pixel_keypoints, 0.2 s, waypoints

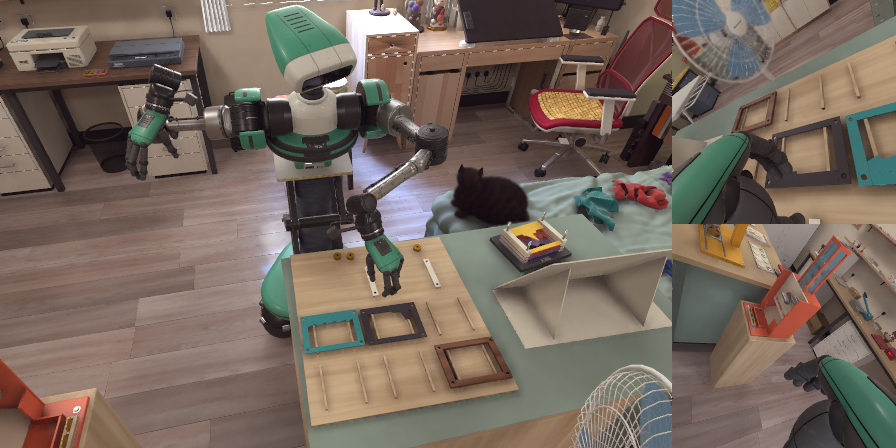R -471 -158 1112, 0 75 66, -50 57 -65, 96, tips 15 -12 123, 21 106 124, 4 106 125, -13 107 122, -28 104 102. L 114 158 1092, 1 75 66, -60 -53 60, 42, tips 15 -19 125, 24 -75 125, 7 -75 125, -10 -40 66, -21 -39 60. Base. Camera 925, 0 -75 -66

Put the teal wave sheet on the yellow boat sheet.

R310349500340395500306426500t500500500m500500500 L523555490517593490527614490t500500499i500500500m500500500r500500500l500499500
